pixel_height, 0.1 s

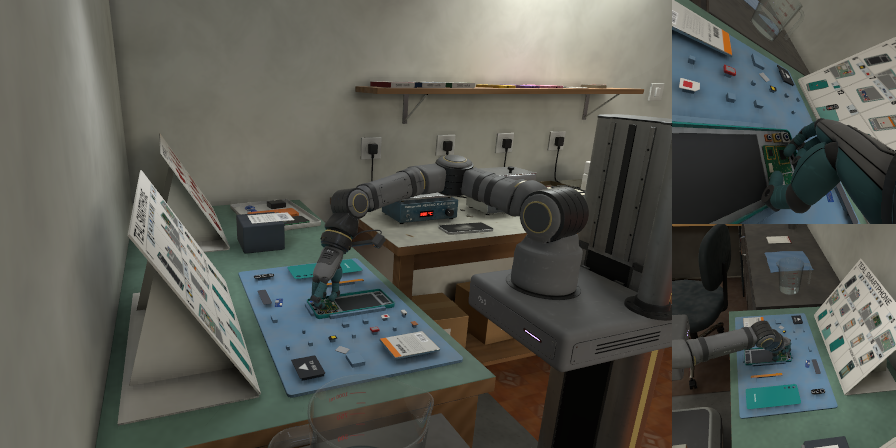R -14 444 876, -2 100 -2, -51 -3 -86, 14, tips 15 21 90, 14 58 91, 6 37 62. Base. Camera 452, 0 30 95, 100 -1 0

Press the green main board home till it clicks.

R325305007500499500501t499499501i500500500m500500500 B500500500
